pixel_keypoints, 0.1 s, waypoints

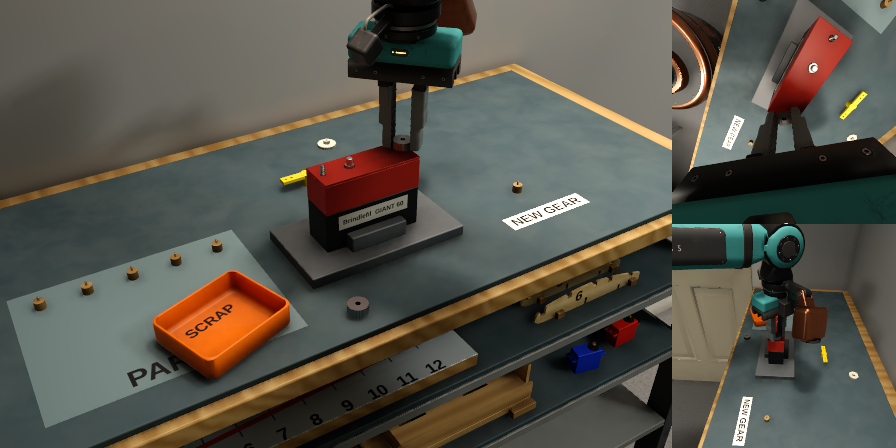R 74 -98 831, 3 83 56, -95 -16 27, 20. Camera 520, -2 -83 -56

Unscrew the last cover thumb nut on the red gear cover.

R569212500580363513551373487
